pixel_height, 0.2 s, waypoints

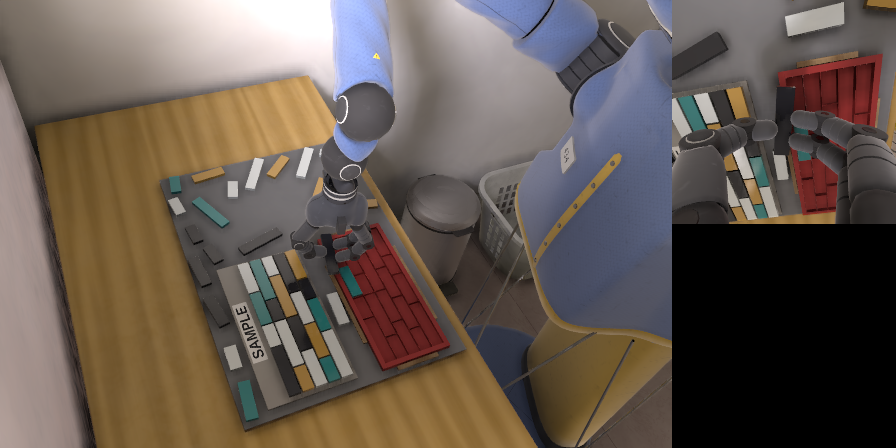R 81 977 746, 0 100 1, 98 0 18, 14, tips 0 -19 159, 15 17 160, -15 17 160. Base. Camera 1033, 7 76 64, 100 -9 0

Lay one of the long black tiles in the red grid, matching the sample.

R342271057499493500486t500504498i500497499m500497499 B500500500
